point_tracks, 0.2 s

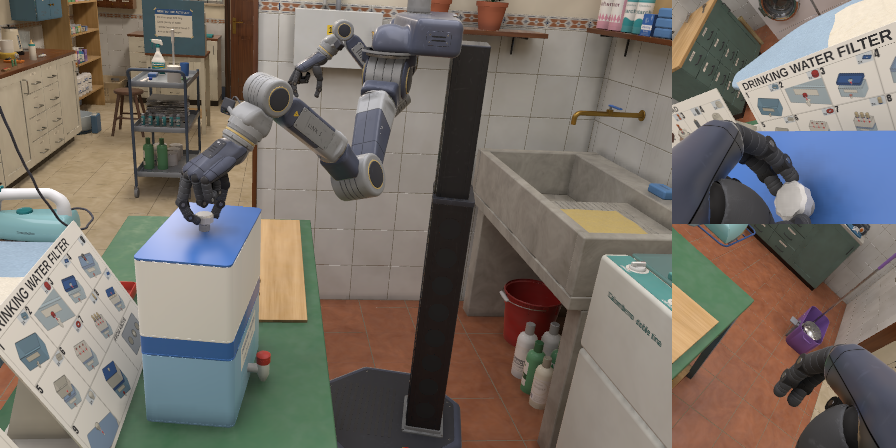R -99 -437 2008, -6 93 37, -98 1 -19, 53, tips 15 13 124, 24 81 126, 7 81 125, -10 40 66, -21 39 59. L -232 -18 1063, -6 93 37, 82 -17 55, 25, tips 18 -27 124, 24 -68 126, 6 -67 125, -10 -43 56, -22 -42 51. Base. Camera 740, 6 -93 -37
0: (307.0, 55.4, 1.963)
1: (316.2, 92.7, 2.015)
2: (294.5, 92.0, 2.001)
3: (0.015, 0.013, 0.124)
4: (0.024, 0.081, 0.126)
5: (0.007, 0.081, 0.125)
6: (-0.010, 0.040, 0.066)
7: (-0.021, 0.039, 0.059)
10: (202.9, 146.7, 1.019)
11: (216.0, 210.6, 1.076)
12: (192.1, 214.7, 1.051)
13: (0.018, -0.027, 0.124)
14: (0.024, -0.068, 0.126)
15: (0.006, -0.067, 0.125)
16: (-0.010, -0.043, 0.056)
17: (-0.022, -0.042, 0.051)
base: (0.000, 0.000, 0.000)

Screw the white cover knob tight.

0: (306.9, 55.4, 1.963)
1: (316.0, 92.7, 2.015)
2: (294.5, 92.0, 2.001)
4: (0.025, 0.081, 0.126)
7: (-0.021, 0.040, 0.059)
10: (204.3, 146.5, 1.020)
11: (213.2, 210.8, 1.074)
12: (197.9, 213.9, 1.056)
13: (0.008, -0.053, 0.115)
14: (0.022, -0.052, 0.121)
15: (0.006, -0.057, 0.121)
16: (-0.011, -0.043, 0.056)
17: (-0.021, -0.041, 0.051)
